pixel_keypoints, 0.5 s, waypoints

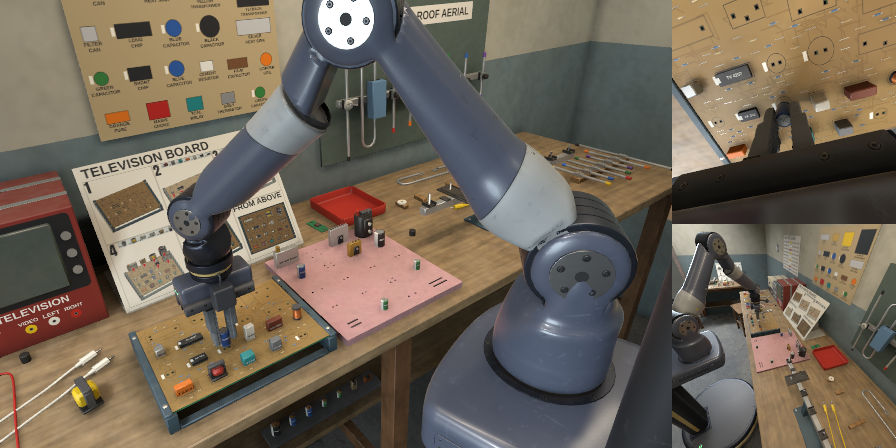R -184 178 764, 4 88 47, 82 -29 49, 16. Base. Camera 564, -4 -88 -47

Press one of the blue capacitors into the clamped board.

R377576506383669511395662501 B500500500
